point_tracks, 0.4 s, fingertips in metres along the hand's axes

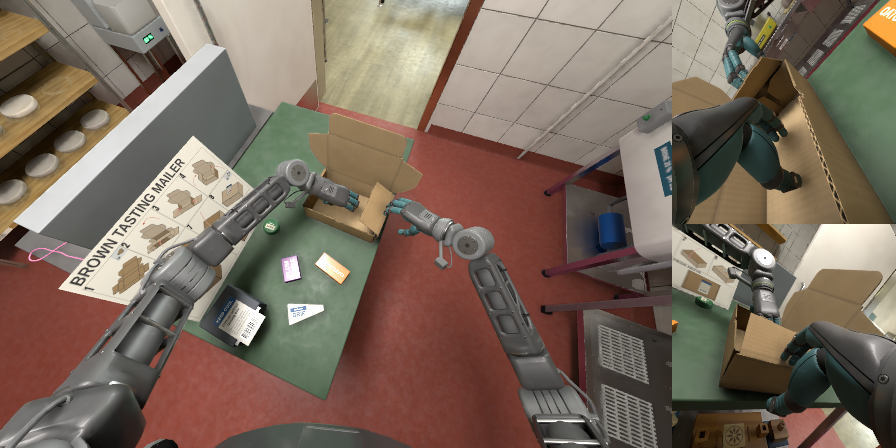R 181 -7 690, -36 12 93, -58 -80 -12, 60, tips 15 9 124, 21 84 126, 4 84 125, -13 85 121. L 19 -63 768, 22 18 96, -94 -24 26, 59, tips 15 -9 124, 21 -84 125, 4 -84 125, -13 -84 122. Base. Head 5 66. Camera 1568, 0 -41 -91
0: (421.7, 214.7, 0.579)
1: (400.9, 231.3, 0.694)
2: (386.5, 210.3, 0.685)
3 thumb: (0.015, 0.009, 0.124)
4 index: (0.021, 0.084, 0.126)
5 middle: (0.004, 0.084, 0.125)
6 ring: (-0.013, 0.085, 0.121)
10: (332.3, 193.9, 0.653)
11: (329.7, 202.2, 0.778)
12: (351.5, 207.2, 0.757)
13 thumb: (0.015, -0.009, 0.124)
14 index: (0.021, -0.084, 0.125)
15 middle: (0.004, -0.084, 0.125)
16 ring: (-0.013, -0.084, 0.122)
base: (0.000, 0.000, 0.000)
head: (0.081, 1.152)

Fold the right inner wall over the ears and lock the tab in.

0: (413.1, 210.8, 0.589)
1: (393.9, 224.6, 0.708)
2: (378.3, 205.9, 0.691)
4 index: (0.021, 0.084, 0.125)
6 ring: (-0.012, 0.085, 0.121)
10: (329.6, 197.1, 0.672)
11: (324.4, 201.4, 0.797)
12: (346.0, 206.4, 0.785)
13 thumb: (0.015, -0.010, 0.124)
